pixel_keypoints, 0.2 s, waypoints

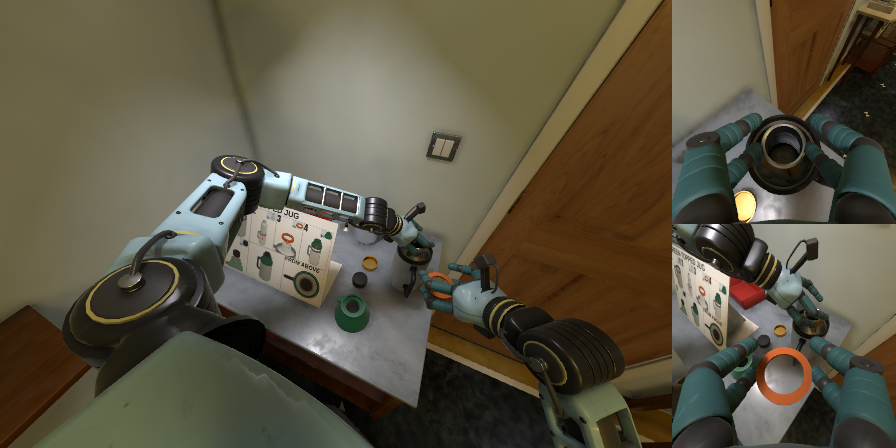R 219 117 473, -22 -15 96, 96 -19 19, 53, tips 19 -35 131, 19 34 131, -19 35 131, -19 -35 131. L 251 46 673, 73 31 60, 27 68 -68, 49, tips 19 34 130, 19 -31 131, -19 -31 131, -19 31 131. Base. Head 40 45. Camera 734, 0 -71 -71

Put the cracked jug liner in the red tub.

R652625501586587499618574502t500500500i500500500m500469491r500530492 L559508518587536520577515510t500496501i500503501m500498500r500502500 B500500500 E496498
